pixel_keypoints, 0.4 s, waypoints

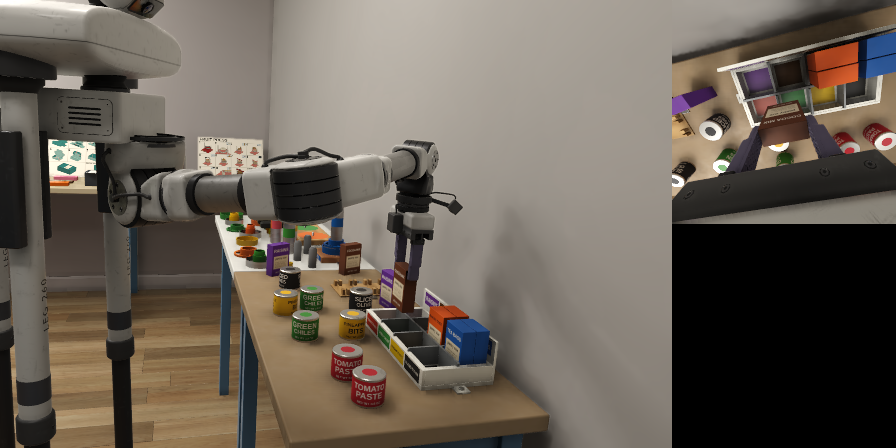R 141 91 1117, -8 98 20, 28 21 -94, 59. Base. Camera 452, 6 -98 -20

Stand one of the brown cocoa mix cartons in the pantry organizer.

R584480487570561485586576489 B500500500
